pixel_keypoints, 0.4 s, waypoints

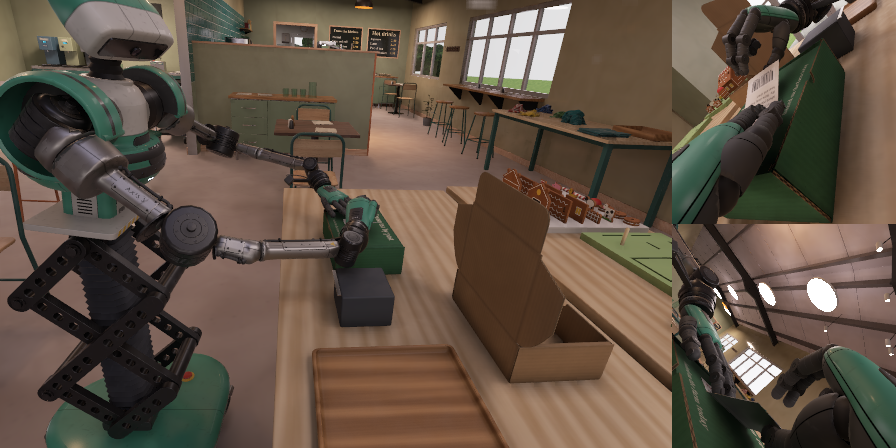R 76 -18 1058, 35 15 93, -5 -98 17, 26, tips 17 26 125, 24 67 126, 7 66 125, -10 40 66, -22 40 59. L 0 10 1222, 17 98 11, -57 1 82, 30, tips 55 -104 75, 27 -143 97, 5 -154 101, -17 -145 97, -40 -122 86. Base. Camera 1315, 5 -92 -39

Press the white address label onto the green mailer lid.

R514478456533505454533484455t496501499i500500500m500500500r500500500l501500499 L493451502495508500501509511t500500500i500505506m498509509r500506507l500500499 B500500500
